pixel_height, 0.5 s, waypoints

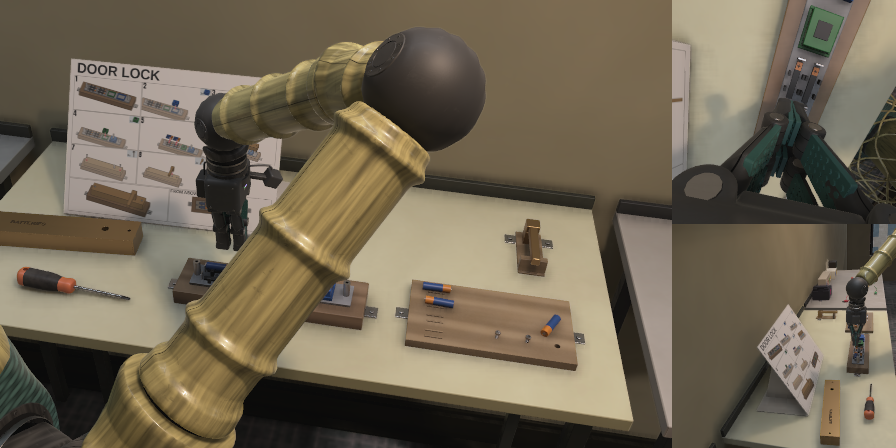R -139 799 965, 1 100 1, -15 1 -99, 0. Base. Camera 910, 3 62 79, 100 -5 0

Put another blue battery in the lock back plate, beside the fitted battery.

R324235128499500500525 B500500500
